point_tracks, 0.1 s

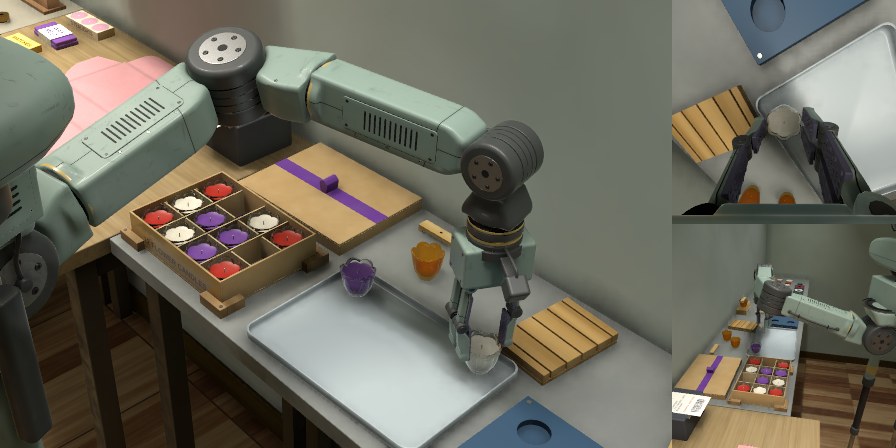R 177 133 1235, 0 82 57, -97 13 -19, 45. Base. Camera 877, 0 -82 -58
0: (491.0, 253.5, 1.166)
1: (507.8, 329.4, 1.241)
2: (456.5, 337.6, 1.229)
base: (0.000, 0.000, 0.000)

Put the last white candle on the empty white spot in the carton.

0: (491.7, 241.3, 1.157)
1: (508.0, 318.7, 1.232)
2: (457.8, 326.6, 1.220)
